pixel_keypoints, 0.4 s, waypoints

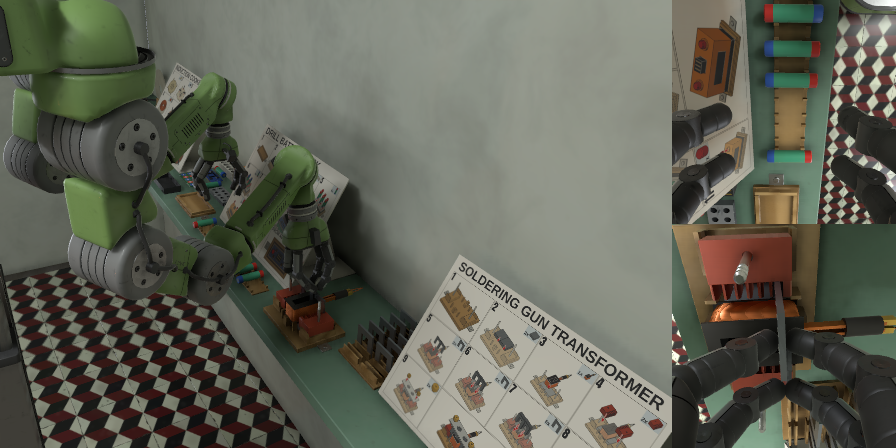R -50 125 1232, 11 93 35, 85 -27 45, 2, tips 18 -10 146, 18 8 147, -18 8 146, -18 -7 146. L -294 -85 1480, -6 88 47, -86 20 -48, 66, tips 18 41 146, 18 -41 146, -18 -41 146, -18 41 147. Base. Camera 787, 6 -88 -47

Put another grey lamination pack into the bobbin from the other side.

R468507500470589499481583501t500499499i500504499m500504500r500495500 L383382500367454498401445501t500500500i500499500m500500500r500500500 B500500500
